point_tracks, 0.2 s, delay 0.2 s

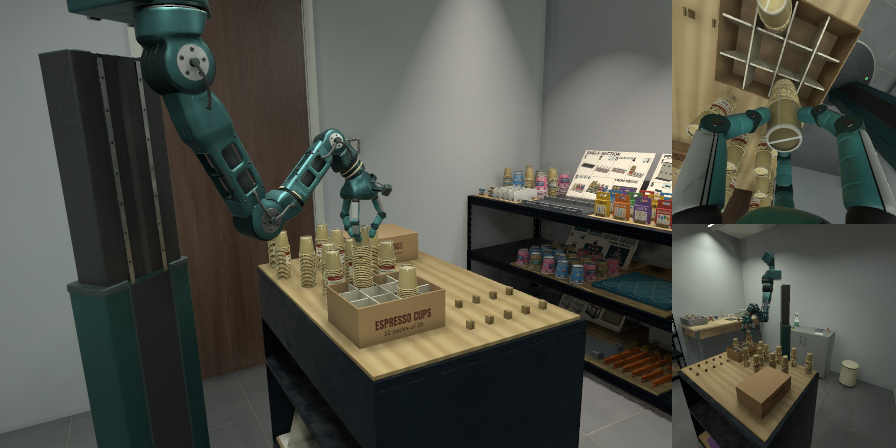R 64 25 1221, 5 98 21, -97 10 -23, 37, tips 0 -27 152, 23 13 152, -23 13 152. Base. Camera 534, -5 -97 -22
0: (358.0, 186.3, 1.195)
1: (370.5, 231.6, 1.228)
2: (349.3, 234.0, 1.215)
3: (0.000, -0.027, 0.152)
4: (0.023, 0.013, 0.152)
5: (-0.023, 0.013, 0.152)
base: (0.000, 0.000, 0.000)

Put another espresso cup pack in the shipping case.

0: (358.7, 190.6, 1.197)
1: (368.0, 236.2, 1.228)
2: (352.3, 237.8, 1.218)
3: (0.000, -0.015, 0.147)
4: (0.008, 0.005, 0.146)
5: (-0.007, 0.003, 0.145)
